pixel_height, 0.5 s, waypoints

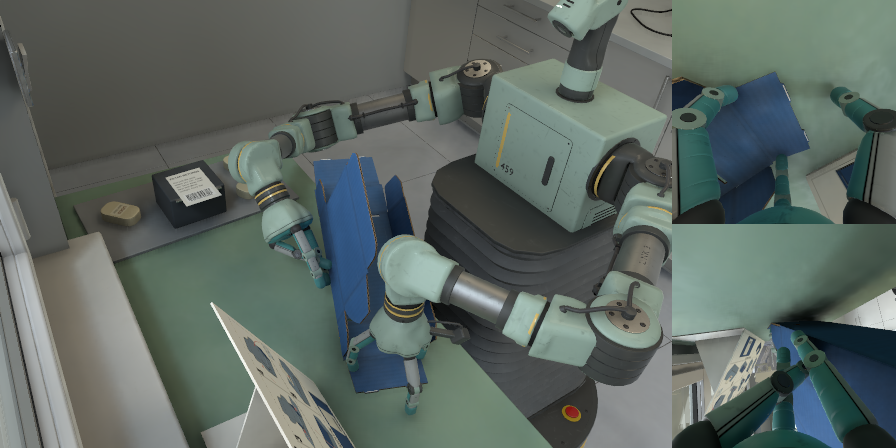R -9 770 793, 49 61 -62, 84 -51 17, 29, tips 0 33 130, 12 11 156, -16 8 155. L 128 822 626, 1 100 -3, 30 -3 -95, 117, tips 0 65 147, 57 -31 146, -58 -38 146. Base. Camera 839, 2 63 78, 100 -4 0

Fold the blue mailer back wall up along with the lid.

R337284062506498509501t500502498i499501499m500500500 L394380004496498499487t500500500i493496502m501511502 B500500500
